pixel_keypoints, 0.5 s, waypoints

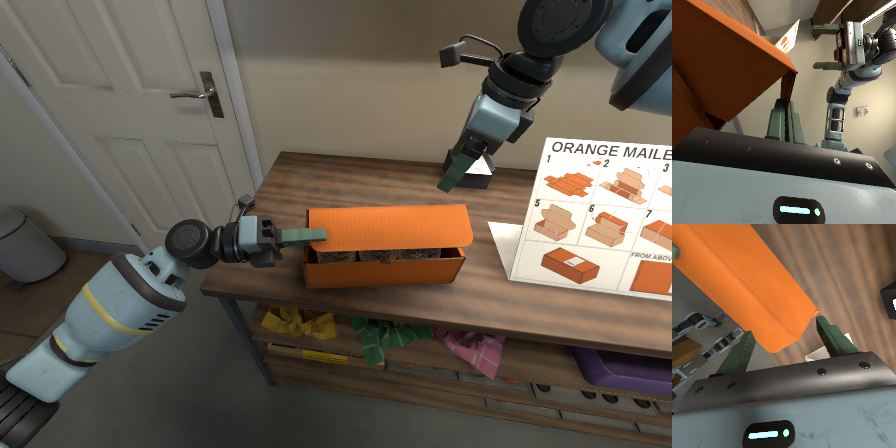R 190 -94 429, -17 55 82, 46 -69 56, 85. L -28 21 458, 100 -7 5, 2 -36 -93, 2. Base. Camera 1319, 0 -72 -69

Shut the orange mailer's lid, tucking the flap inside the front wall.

R554316598543462500539400573 L418530559483524559484521548 B500500500
